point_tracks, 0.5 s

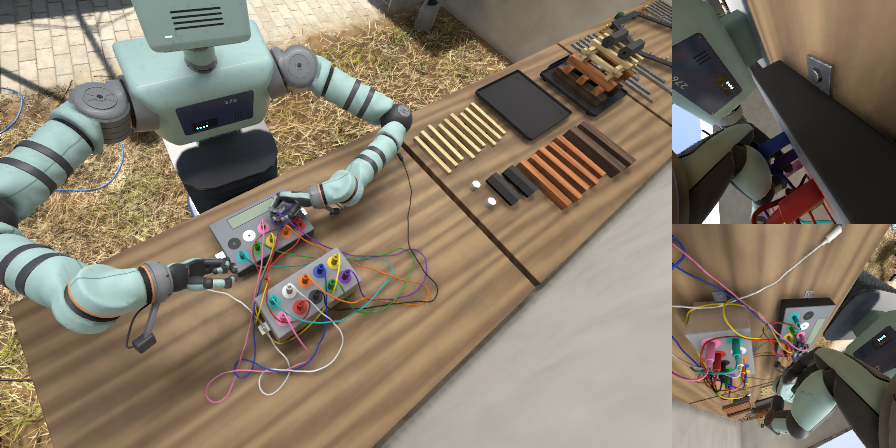R -174 89 557, 97 4 23, -21 -32 93, 10, tips 14 23 90, 15 56 91, 6 36 62. L -160 -4 781, -61 79 -10, 79 59 -18, 0, tips 7 -43 87, 17 -35 90, 6 -38 50. Base. Camera 1584, 14 -46 -88
0: (163.5, 272.6, 0.529)
1: (236.6, 276.9, 0.543)
2: (238.0, 269.1, 0.571)
3: (0.014, 0.023, 0.090)
4: (0.015, 0.056, 0.091)
5: (0.006, 0.036, 0.062)
10: (300.8, 184.3, 0.793)
11: (274.0, 223.7, 0.780)
12: (268.0, 219.0, 0.783)
13: (0.007, -0.043, 0.087)
14: (0.017, -0.035, 0.090)
15: (0.006, -0.038, 0.050)
base: (0.000, 0.000, 0.000)

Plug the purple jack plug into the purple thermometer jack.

0: (165.5, 272.6, 0.529)
1: (238.6, 277.2, 0.543)
2: (239.9, 269.1, 0.572)
4: (0.014, 0.056, 0.091)
10: (301.9, 183.8, 0.792)
11: (276.0, 223.9, 0.778)
12: (268.2, 217.8, 0.783)
13: (0.015, -0.024, 0.090)
14: (0.015, -0.055, 0.091)
15: (0.005, -0.036, 0.062)
base: (0.000, 0.000, 0.001)
